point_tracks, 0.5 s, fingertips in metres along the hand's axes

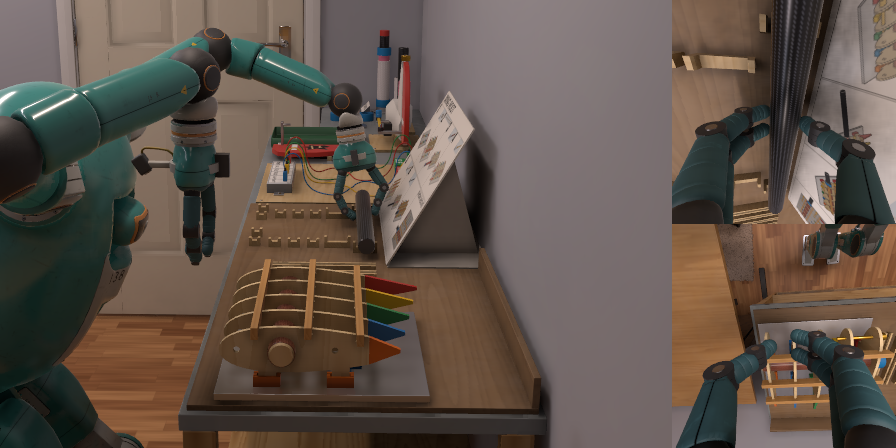R -188 33 1348, -1 96 29, 1 -29 96, 15, tips 0 -17 146, 12 15 147, -12 15 146. L 57 -28 2099, 16 97 15, 99 -16 -2, 31, tips 0 25 145, 12 -23 147, -12 -23 147. Base. Camera 628, 1 -96 -29
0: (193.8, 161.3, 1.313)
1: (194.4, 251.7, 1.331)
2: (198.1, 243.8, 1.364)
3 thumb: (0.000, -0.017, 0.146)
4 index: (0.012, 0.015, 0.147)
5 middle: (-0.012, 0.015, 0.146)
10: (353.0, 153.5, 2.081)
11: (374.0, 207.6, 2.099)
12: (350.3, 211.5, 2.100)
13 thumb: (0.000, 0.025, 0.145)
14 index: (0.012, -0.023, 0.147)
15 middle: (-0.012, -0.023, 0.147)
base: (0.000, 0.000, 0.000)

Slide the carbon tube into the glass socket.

0: (193.8, 161.5, 1.313)
1: (194.4, 252.0, 1.331)
2: (198.1, 243.9, 1.364)
3 thumb: (0.000, -0.017, 0.145)
4 index: (0.012, 0.015, 0.146)
5 middle: (-0.012, 0.014, 0.146)
10: (351.9, 146.5, 2.078)
11: (368.6, 201.6, 2.094)
12: (353.8, 204.1, 2.095)
13 thumb: (0.000, -0.001, 0.135)
14 index: (0.012, -0.004, 0.141)
15 middle: (-0.012, -0.003, 0.140)
